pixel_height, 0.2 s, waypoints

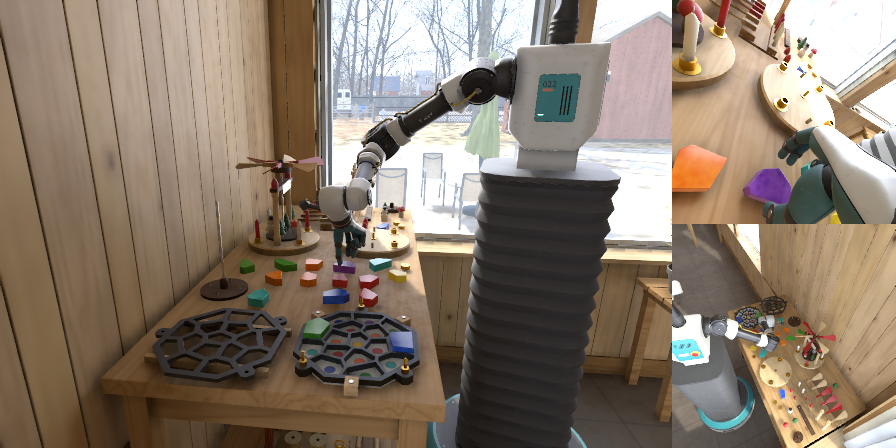R 27 447 1153, 0 100 0, 46 0 89, 55, tips 15 12 124, 24 82 125, 6 81 125, -10 40 66, -22 39 59. Base. Camera 489, 0 29 96, 100 0 0

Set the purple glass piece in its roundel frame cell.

R345260028500500500492t500505500i500495500m500495500r500500500l501500499 B500500500
